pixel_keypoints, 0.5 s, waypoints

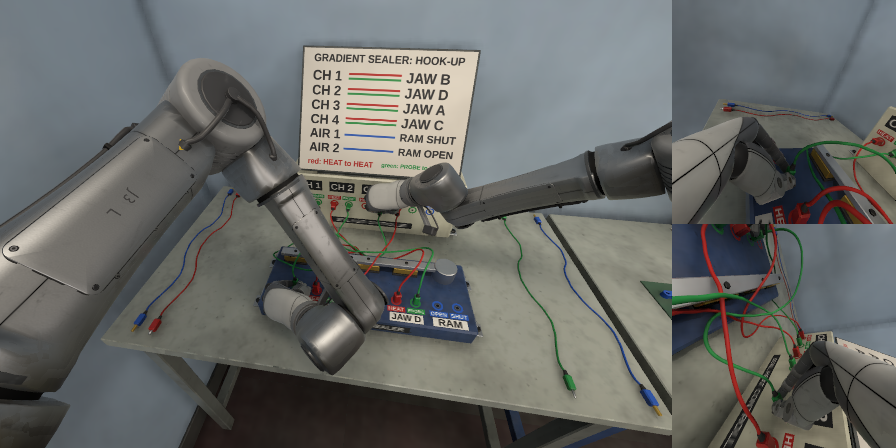R 121 -38 770, 10 16 98, -99 -9 11, 0, tips 17 38 134, 17 60 136, 7 48 67, -11 47 60. L -91 137 625, 11 -3 99, 99 10 -11, 0, tips 17 -42 133, 17 -63 135, 7 -49 67, -12 -46 60. Base. Head 0 41. Camera 584, 0 -75 -66

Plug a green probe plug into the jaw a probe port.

R546458515546475513539474513t508539479i509461476m500500500r500500501 L443617518464594514455593515t505464481i508537478m500501500r500500500 B500500500
